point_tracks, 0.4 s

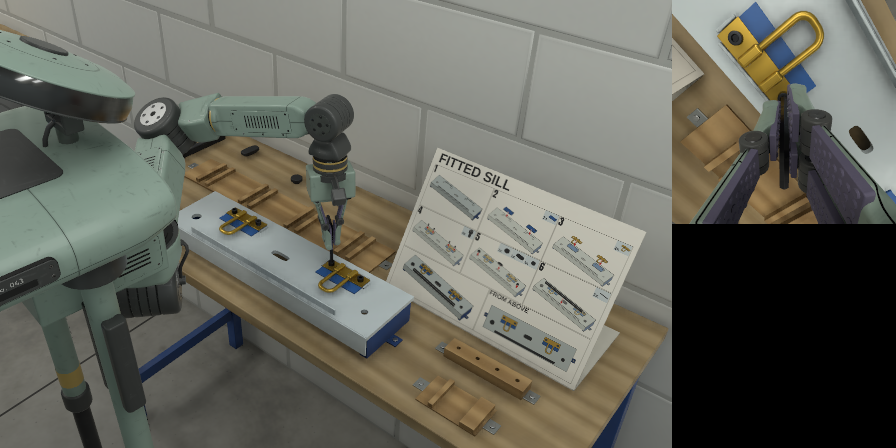R -8 24 1397, 1 86 52, -98 12 -17, 5. Base. Camera 976, 1 -81 -59
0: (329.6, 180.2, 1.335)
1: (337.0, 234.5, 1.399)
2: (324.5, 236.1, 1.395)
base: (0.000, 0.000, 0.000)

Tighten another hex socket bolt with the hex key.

0: (332.7, 180.8, 1.334)
1: (333.0, 237.3, 1.392)
2: (325.4, 233.1, 1.403)
